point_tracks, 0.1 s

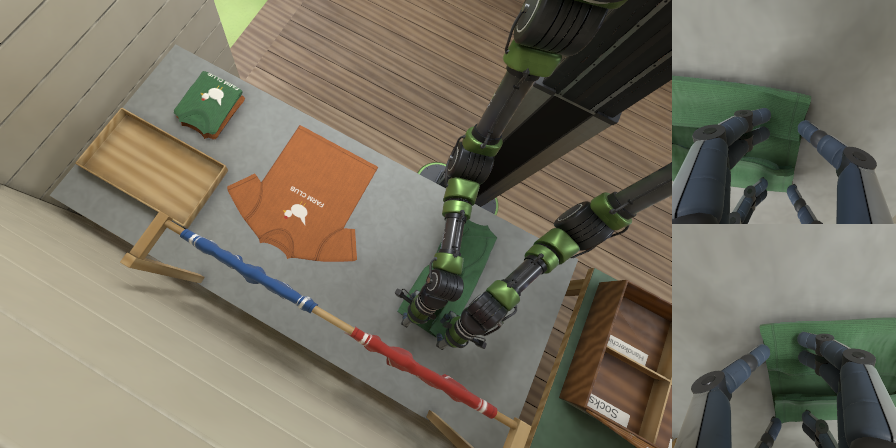R 238 273 1103, -4 24 97, 53 -82 23, 30, tips 0 -24 145, 12 23 147, -12 23 147. L 340 335 1085, -5 24 97, -53 82 -23, 30, tips 0 24 145, 12 -23 147, -12 -23 146. Base. Camera 1157, 5 -24 -97
0: (419.3, 307.8, 0.986)
1: (405.1, 314.7, 1.097)
2: (412.6, 301.1, 1.108)
3: (0.000, -0.024, 0.145)
4: (0.012, 0.023, 0.147)
5: (-0.012, 0.023, 0.147)
10: (457.5, 331.2, 0.969)
11: (438.8, 335.7, 1.080)
12: (446.1, 321.7, 1.091)
13: (0.000, 0.024, 0.145)
14: (0.012, -0.023, 0.147)
15: (-0.012, -0.023, 0.146)
base: (0.000, 0.000, 0.000)

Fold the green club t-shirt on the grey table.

0: (419.2, 307.6, 0.987)
1: (405.0, 314.7, 1.098)
2: (412.6, 301.0, 1.109)
3: (0.000, -0.024, 0.146)
5: (-0.012, 0.023, 0.148)
10: (457.4, 331.4, 0.971)
11: (438.8, 335.8, 1.082)
12: (445.9, 322.0, 1.093)
14: (0.012, -0.023, 0.146)
15: (-0.012, -0.022, 0.146)
